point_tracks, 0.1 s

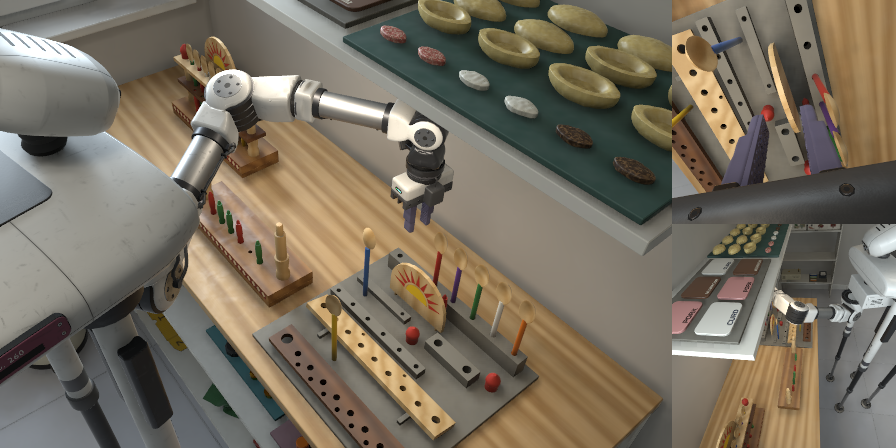R 159 -5 1240, -1 72 69, 84 -37 40, 29. Base. Camera 1101, 0 -72 -69
0: (422.8, 172.8, 1.157)
1: (406.4, 225.2, 1.230)
2: (426.1, 215.9, 1.249)
base: (0.000, 0.000, 0.000)

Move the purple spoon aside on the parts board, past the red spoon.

0: (451.2, 180.9, 1.144)
1: (434.1, 234.0, 1.216)
2: (452.8, 223.6, 1.236)
